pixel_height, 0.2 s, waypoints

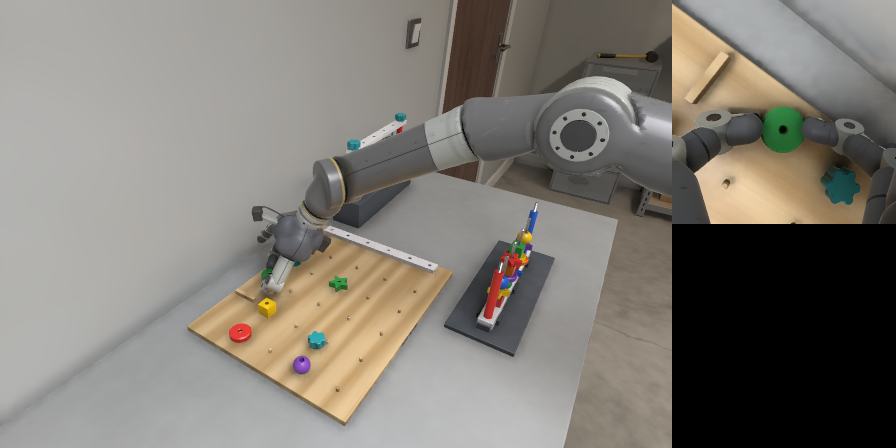R -139 573 734, -52 85 11, 2 -11 99, 31, tips 0 -30 158, 30 103 172, 0 25 160, -30 108 170. Base. Camera 595, 0 52 85, 100 -1 0

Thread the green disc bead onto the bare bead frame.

R267271028500500500485t500503499i500498501m500495498r500495502 B500500500
